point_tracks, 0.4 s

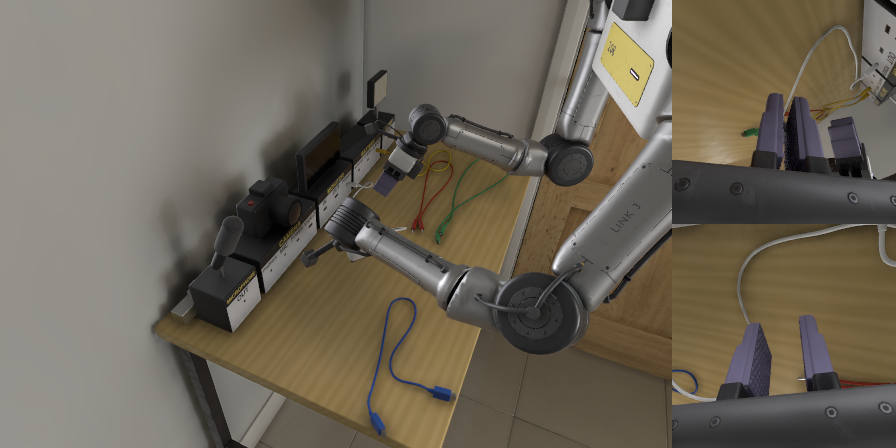R 112 -89 1085, -49 74 46, 28 -36 89, 27. L 46 33 960, 10 18 98, -32 -93 21, 6. Base. Camera 1493, -2 -78 -62
0: (411.9, 143.2, 1.030)
1: (380.9, 188.1, 1.064)
2: (384.6, 182.3, 1.106)
10: (353.3, 229.0, 0.842)
11: (355.0, 232.9, 0.963)
12: (359.1, 244.8, 0.957)
base: (0.000, 0.000, 0.000)

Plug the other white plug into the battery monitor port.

0: (416.5, 146.0, 1.023)
1: (385.5, 192.3, 1.041)
2: (387.7, 188.1, 1.086)
10: (360.8, 222.7, 0.887)
11: (363.6, 217.0, 1.006)
12: (364.5, 226.1, 1.006)
